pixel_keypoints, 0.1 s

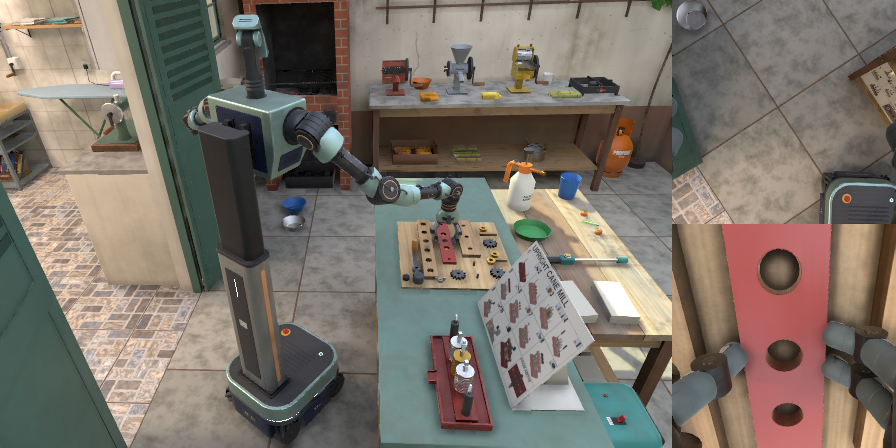R 447 64 1879, 4 85 53, 100 0 -8, 45, tips 0 -31 145, 12 31 146, -12 31 146. L -325 -510 2314, 31 57 76, 77 31 -55, 126, tips 0 75 145, 12 -74 147, -12 -74 147. Base. Camera 1100, -4 -85 -53

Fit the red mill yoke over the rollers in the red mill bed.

R612470487602510486615509489t500535486i500472491m500472491 L425321500445352500425344500 B500500500
